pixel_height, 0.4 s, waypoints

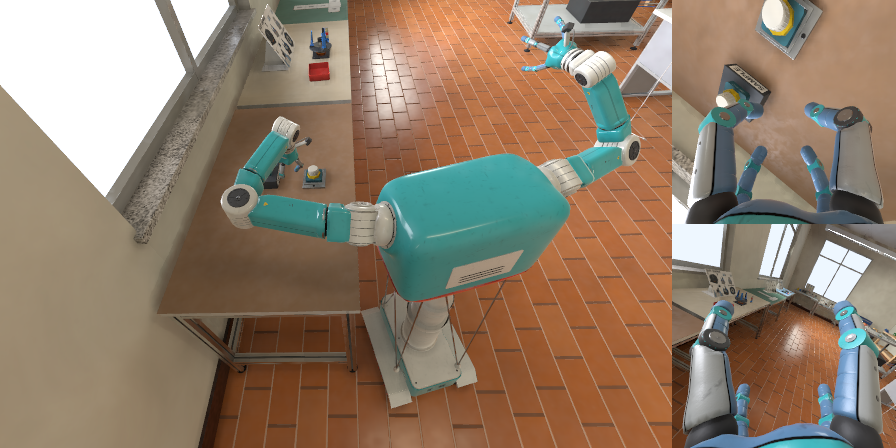R 624 458 1063, -24 7 97, 90 39 20, 126, tips 0 -73 123, 72 0 123, 0 72 123, -72 0 123. L -234 755 889, -21 93 31, 95 27 -18, 63, tips 0 38 123, 38 0 123, 0 -38 123, -38 0 123. Base. Camera 957, -5 78 62, 100 6 0

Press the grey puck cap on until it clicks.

R540044499i500500500m500500500 L283168202501498501500t500500500i500500500m500500500r500500500 B500500500
